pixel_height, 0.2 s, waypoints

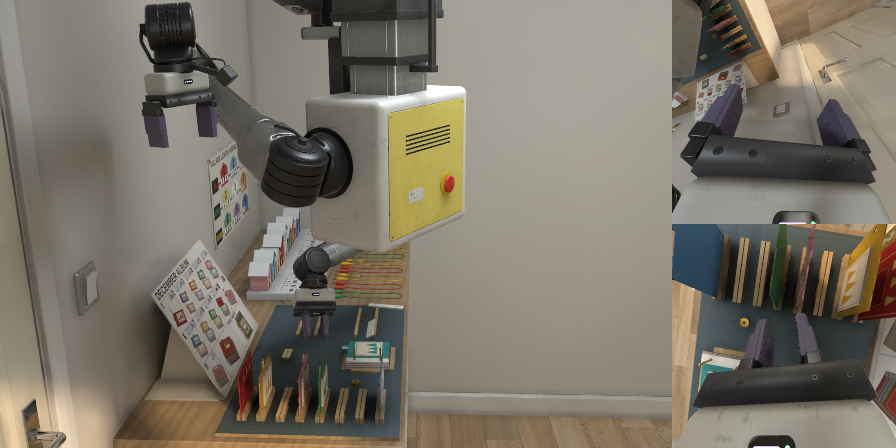R -71 716 1598, 5 75 -66, -98 -11 -19, 30. L -258 184 1221, 3 100 -1, -62 1 -78, 94. Base. Camera 855, -1 27 96, 100 3 0

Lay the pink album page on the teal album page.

R308339131484531487500 L182134670 B500500500
